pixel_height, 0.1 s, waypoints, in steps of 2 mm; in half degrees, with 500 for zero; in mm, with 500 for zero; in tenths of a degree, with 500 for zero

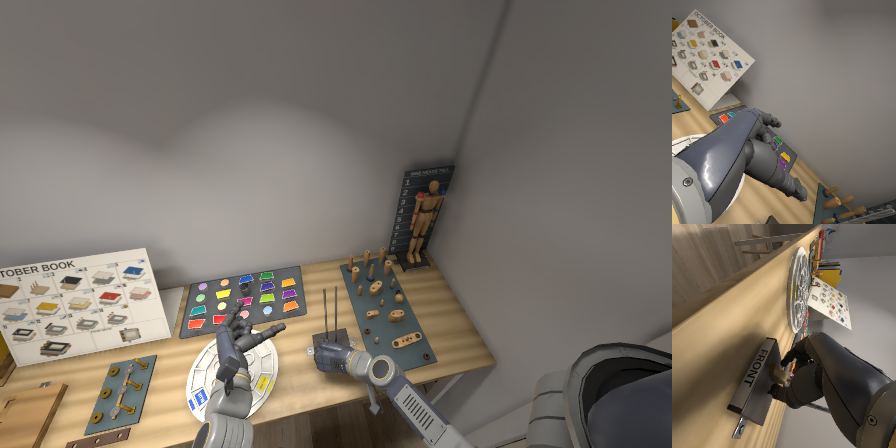R -23 796 312, -14 67 73, -98 0 -19, 18, tips 16 24 124, 15 71 126, 6 43 72, -10 41 64, -21 39 58. L -173 555 287, 44 34 83, 88 0 -47, 72, tips 15 12 123, 15 -105 124, 6 -43 75, -10 -40 66, -22 -39 59. Base. Camera 1633, 0 68 73, 100 0 0

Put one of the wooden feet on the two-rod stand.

R331354428500500500505t498497500i500500500m500500502r500499502l501500502 L259315539500499500501t500500500i501500501m500500499r500500500l500501500 B501500500
